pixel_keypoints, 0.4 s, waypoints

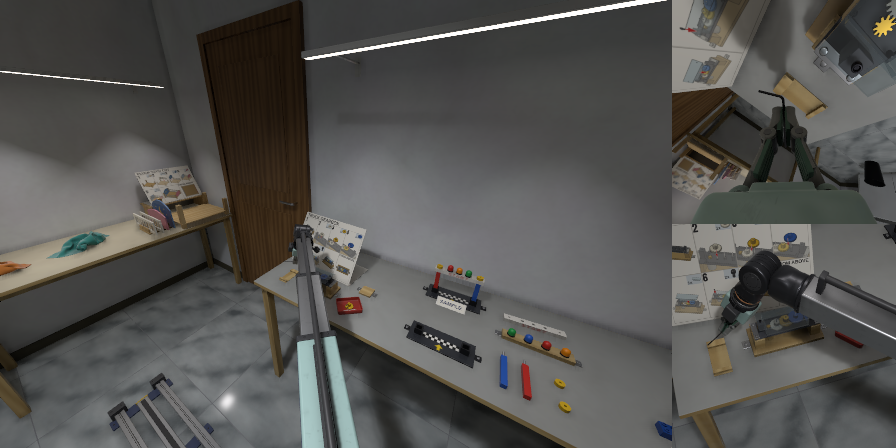R -213 193 1232, -25 69 68, 4 71 -70, 2. Camera 771, 0 -92 -40

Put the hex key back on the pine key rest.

R466544531458565512460567522
